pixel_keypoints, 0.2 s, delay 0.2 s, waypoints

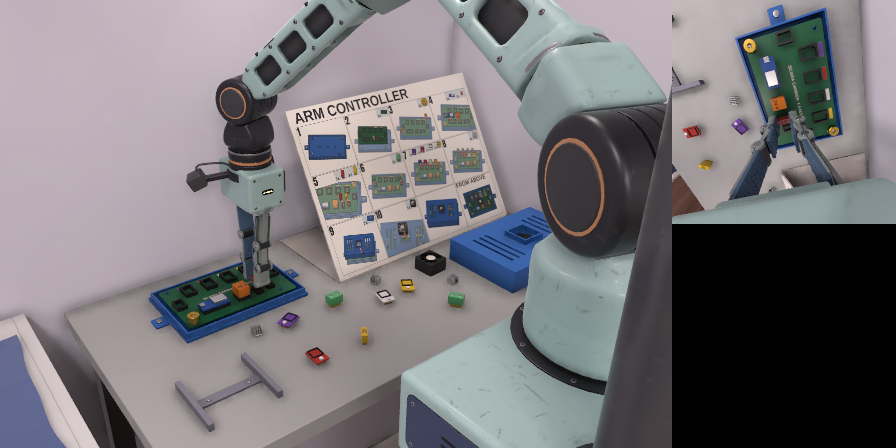R -128 73 1065, -1 90 44, -59 -36 72, 20. Base. Camera 598, -1 -89 -45

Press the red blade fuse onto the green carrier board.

R415472502423576509417568496 B500500500
